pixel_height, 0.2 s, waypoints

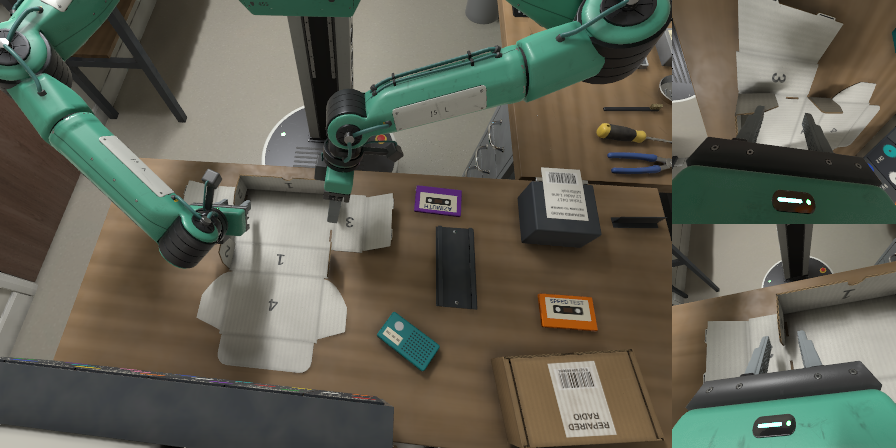R -254 705 348, 7 75 66, 100 0 -10, 40. L -38 672 328, -16 96 -25, -8 -26 -96, 57. Base. Camera 752, -5 92 39, 100 5 0

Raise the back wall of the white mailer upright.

R230225045502500499500 L334204075500500500501 B500500500
